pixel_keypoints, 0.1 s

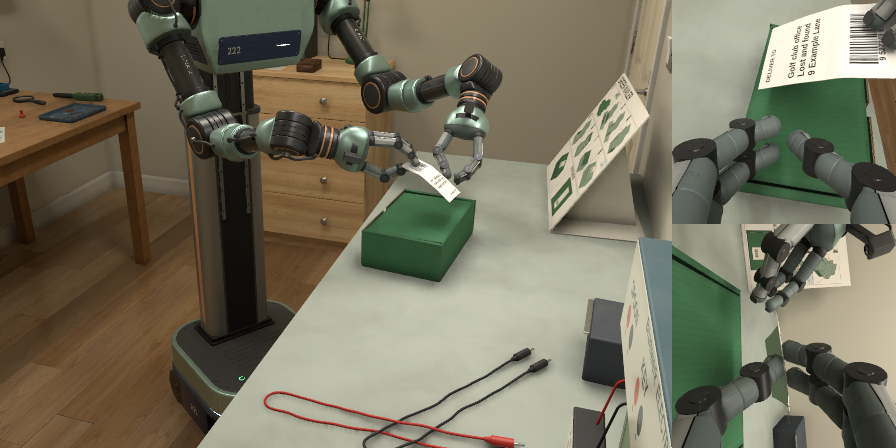R 141 -117 1301, 96 22 17, 28 -81 -52, 0, tips 0 -7 145, 12 6 146, -12 8 146. L 236 -102 1368, -30 91 -30, -94 -23 25, 4, tips 0 11 146, 12 -10 147, -12 -10 147. Base. Camera 601, 0 -91 -41

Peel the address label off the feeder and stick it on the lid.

R511400507568431508572418508t500506497i500494498m500495498 L629347500611421500619424501t500500500i500500500m500500500 B500500500
